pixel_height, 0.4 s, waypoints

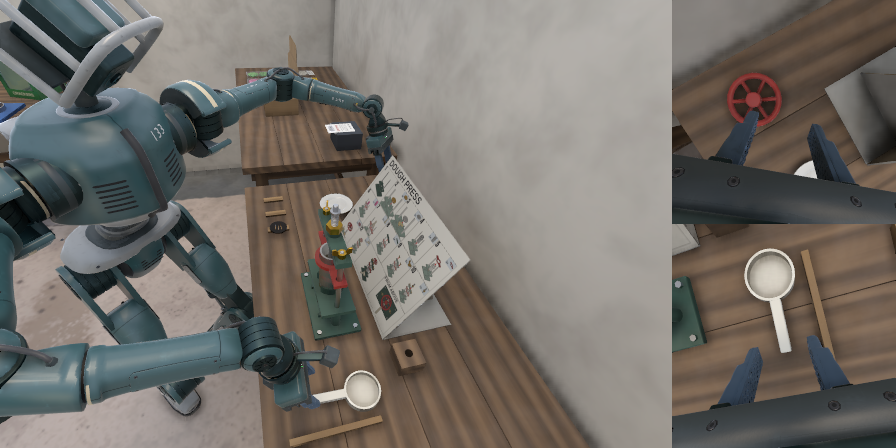R -14 649 253, 35 93 8, 21 1 -98, 51. L 204 596 968, 32 94 -16, -47 1 -88, 56. Base. Camera 749, 4 67 74, 100 -5 0

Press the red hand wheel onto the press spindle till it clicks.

R310388091500500500500 L391174091500494499500
